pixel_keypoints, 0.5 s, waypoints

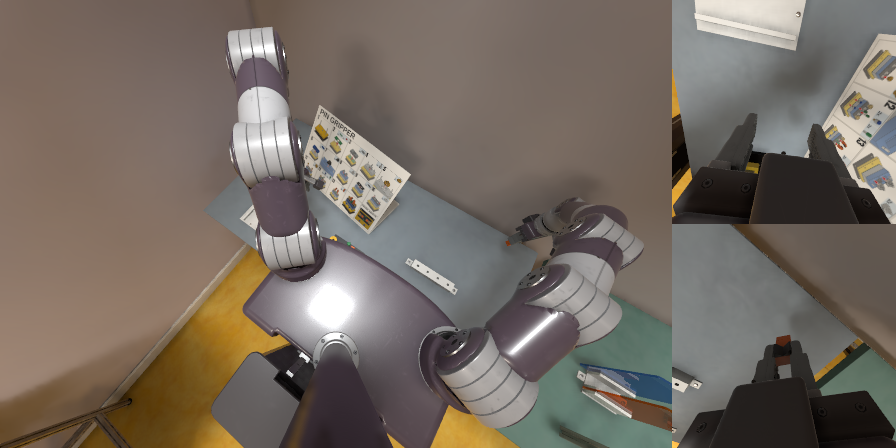R 629 54 846, 0 38 93, 97 -22 9, 19. L -131 -103 869, 0 37 93, 57 -76 31, 66. Base. Camera 913, -1 -38 -93

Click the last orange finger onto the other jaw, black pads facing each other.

R704504490674523492680521490 L454429498467444498452470499 B443540498
